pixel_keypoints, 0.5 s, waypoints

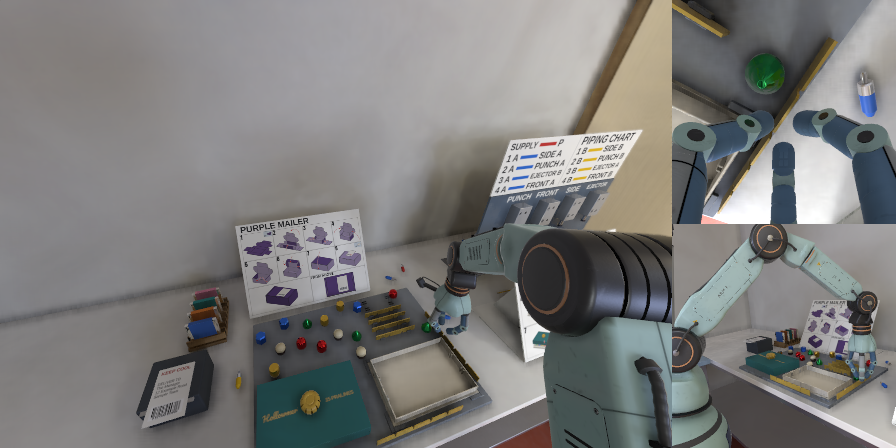R 313 298 698, 0 86 50, 95 -16 28, 18, tips 0 -17 147, 14 8 147, -16 9 147. Base. Camera 1518, 0 -86 -51

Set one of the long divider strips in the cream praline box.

R614612510602656513607653506t500510500i490495499m509495500 B500500500
